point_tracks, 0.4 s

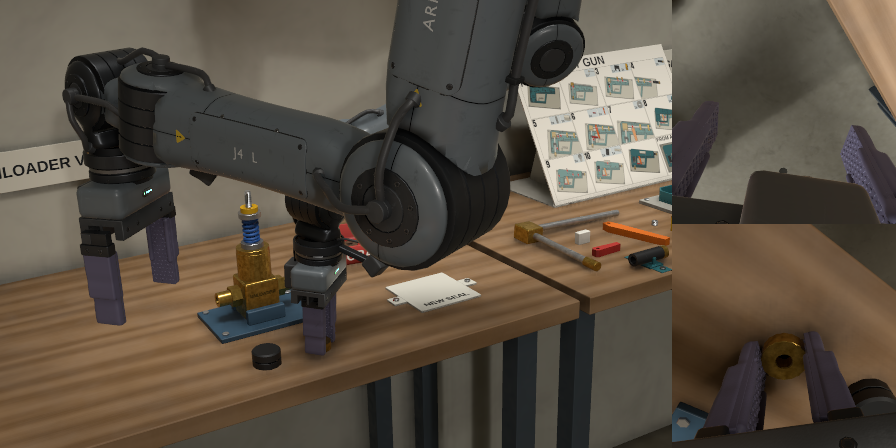R -22 161 1235, 1 94 35, -32 33 -89, 30. L -202 68 901, 5 94 33, 34 -33 88, 94. Base. Camera 1421, -5 -94 -33
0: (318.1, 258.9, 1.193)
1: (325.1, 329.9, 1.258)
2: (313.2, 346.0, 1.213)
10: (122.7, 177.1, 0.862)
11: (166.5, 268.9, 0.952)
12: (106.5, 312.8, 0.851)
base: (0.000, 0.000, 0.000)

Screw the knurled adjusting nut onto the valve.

0: (316.5, 239.2, 1.186)
1: (319.4, 316.3, 1.237)
2: (315.6, 322.6, 1.218)
